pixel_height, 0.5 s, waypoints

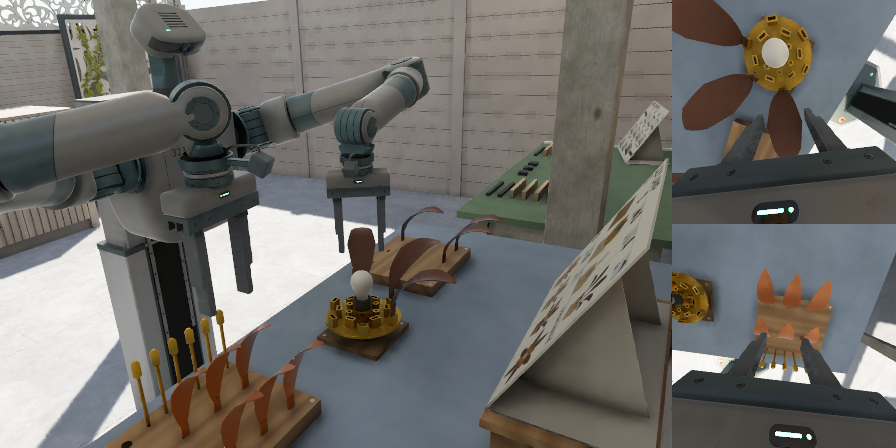R -174 332 637, 0 100 0, -55 0 -84, 62. L 32 422 1009, 1 100 3, -100 1 4, 73. Base. Camera 578, -2 34 94, 100 5 0

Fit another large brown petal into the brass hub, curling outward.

R226294246 L378204237499539500500 B500500500
